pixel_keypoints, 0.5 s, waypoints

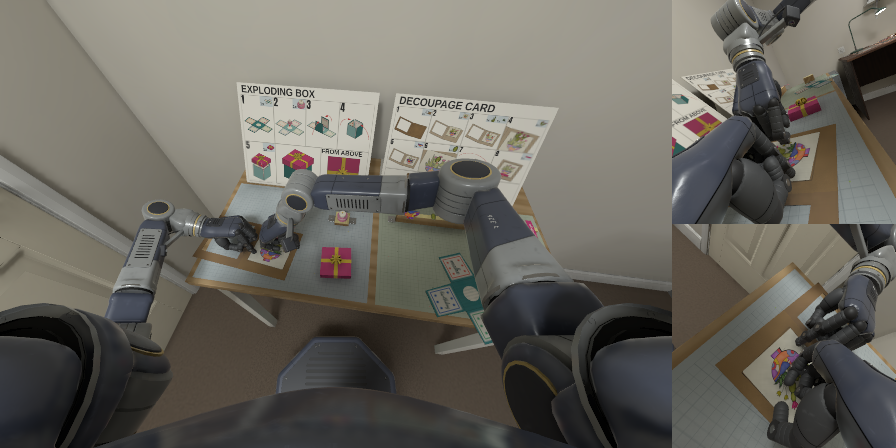R -142 71 631, 19 55 81, -98 9 17, 10, tips 17 29 106, 17 66 109, 7 43 74, -10 41 66, -21 39 60. L -237 74 636, 53 62 57, -84 41 34, 0, tips 21 -44 80, 17 -47 124, 6 -44 74, -10 -40 66, -22 -38 60. Base. Head 0 56. Camera 581, 0 -56 -83

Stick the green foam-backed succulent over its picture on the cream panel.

R462472428483513439469514441t501499501i500500499m500500500r500500500l500500499 L379495482413537485418533485t500500500i500501499m500500500r500501500l500500500 B500500500
